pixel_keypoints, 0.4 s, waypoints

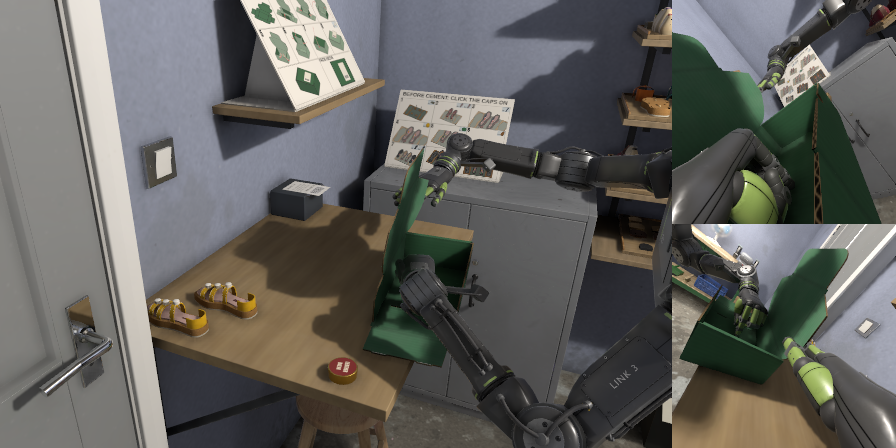R 223 -13 1321, -25 96 11, -60 -7 -80, 30, tips 56 104 75, 25 143 97, 4 154 102, -17 145 97, -40 123 85. L 178 140 1123, 3 56 83, -8 83 -56, 0, tips 21 -44 80, 17 -48 125, 6 -43 75, -10 -40 66, -22 -38 60. Base. Camera 1515, 1 -91 -41

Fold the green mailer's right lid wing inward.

R620431465608503467597499477t500500500i501500500m500499500r500500500l500500500 L587571510582621506582609507t501500500i506524486m500500500r500501501l501499501 B501500500
